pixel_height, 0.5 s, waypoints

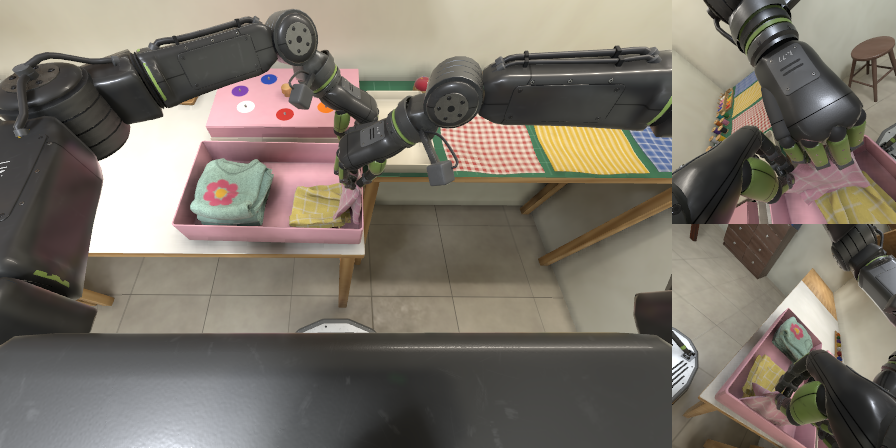R 41 416 310, 0 99 11, -100 -1 1, 0, tips 15 42 123, 21 56 125, 4 55 125, -12 52 122, -28 54 110. L 37 414 395, 0 100 -6, -100 0 0, 0, tips 14 -37 124, 20 -50 126, 5 -50 124, -13 -47 121, -27 -49 109. Base. Head 0 62. Camera 569, 0 88 47, 100 0 0

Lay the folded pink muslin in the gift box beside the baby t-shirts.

R296199092500499475500t501502499i500498499m500500499r500500500l500500500 L297167093500500475500t502484494i499511496m500504498r500500500l500499500 B500500500
